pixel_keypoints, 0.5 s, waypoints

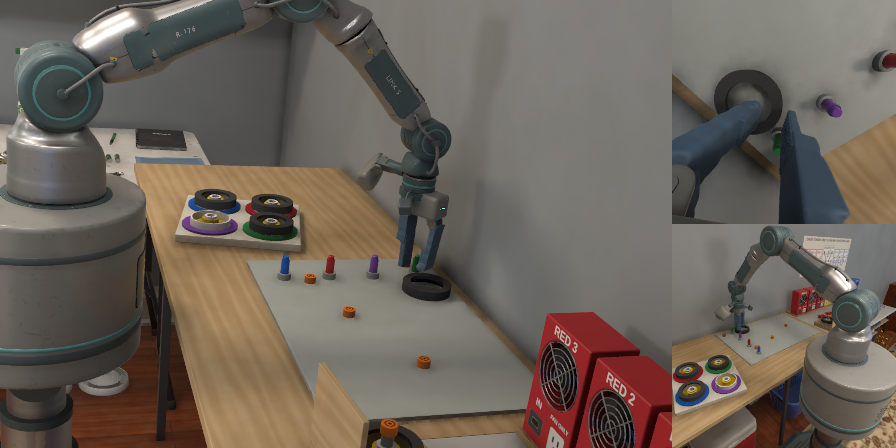R 139 70 1705, -11 93 34, -77 -30 57, 30. Base. Camera 676, 11 -94 -33

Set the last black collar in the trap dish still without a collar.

R576490506578581505558569505 B500500500
